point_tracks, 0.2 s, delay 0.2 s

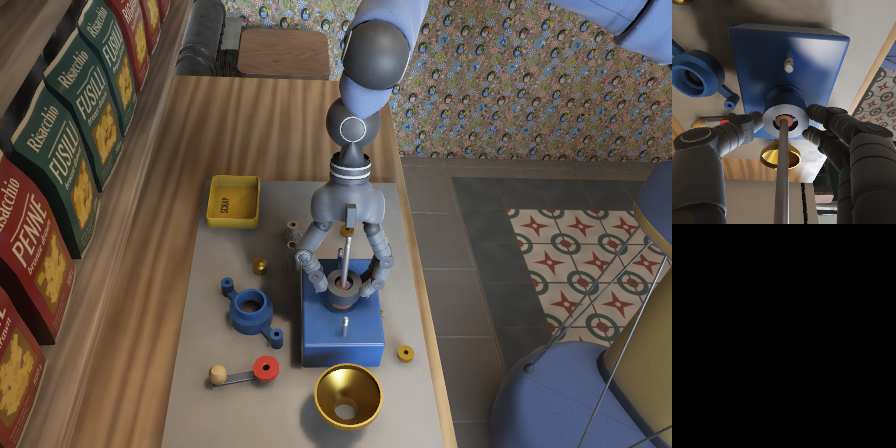R 11 91 907, -5 89 45, 100 1 9, 49, tips 0 -36 176, 15 36 177, -15 35 178. Camera 843, 7 -69 -72
0: (346.4, 212.8, 0.853)
1: (320.8, 279.6, 0.904)
2: (363.3, 279.6, 0.910)
3: (0.000, -0.036, 0.176)
4: (0.015, 0.036, 0.177)
5: (-0.015, 0.035, 0.178)

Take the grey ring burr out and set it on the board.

0: (350.3, 177.9, 0.802)
1: (327.9, 250.8, 0.853)
2: (363.2, 250.9, 0.858)
3: (0.000, -0.017, 0.171)
4: (0.015, 0.021, 0.174)
5: (-0.015, 0.020, 0.174)
